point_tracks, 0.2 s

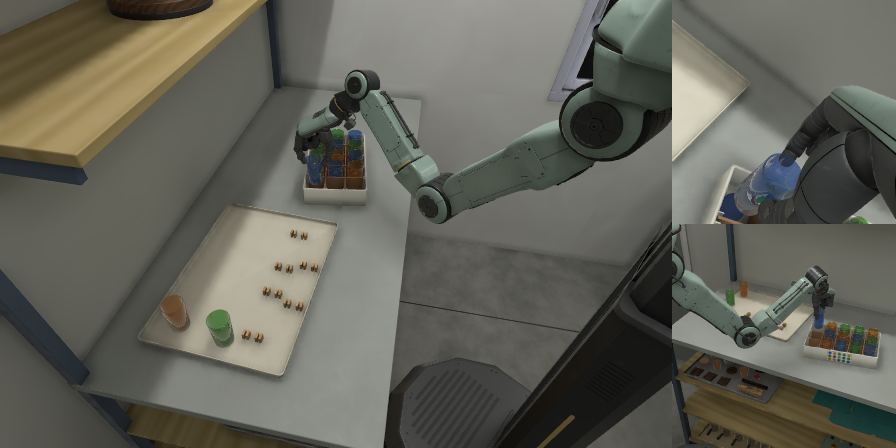R -63 -184 1168, -2 72 69, -98 -15 13, 25, tips 20 24 148, 20 85 150, 8 54 75, -13 51 67. Base. Camera 817, 1 -72 -69
0: (312.1, 121.6, 1.085)
1: (320.7, 160.1, 1.165)
2: (305.3, 158.0, 1.171)
3: (0.020, 0.024, 0.148)
4: (0.020, 0.085, 0.150)
5: (0.008, 0.054, 0.075)
6: (-0.013, 0.051, 0.067)
base: (0.000, 0.000, 0.000)

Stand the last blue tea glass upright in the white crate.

0: (312.3, 133.2, 1.109)
1: (318.2, 169.8, 1.190)
2: (308.1, 168.4, 1.194)
3: (0.021, 0.036, 0.146)
4: (0.022, 0.073, 0.147)
5: (0.008, 0.053, 0.076)
